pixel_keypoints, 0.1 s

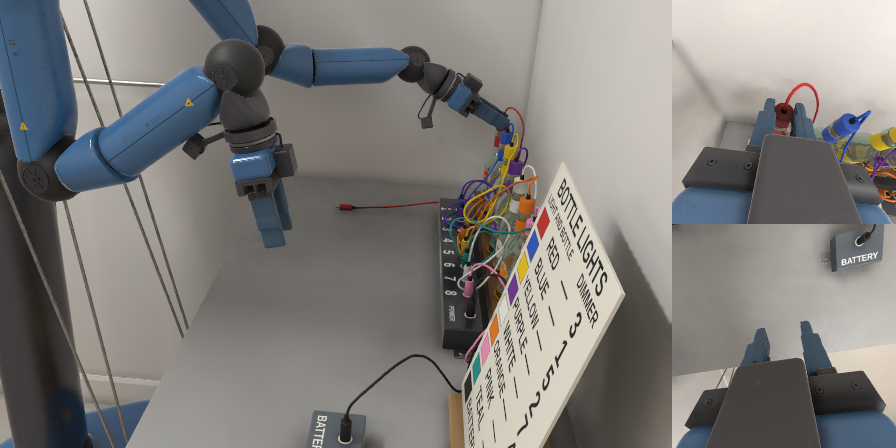R -80 8 1009, 21 90 39, -12 42 -90, 41. L 349 -220 1569, 85 50 14, -11 43 -90, 23. Base. Camera 675, 3 -90 -43

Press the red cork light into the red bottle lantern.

R421385501446493501437522501 L616299500663346507663342494 B500500500
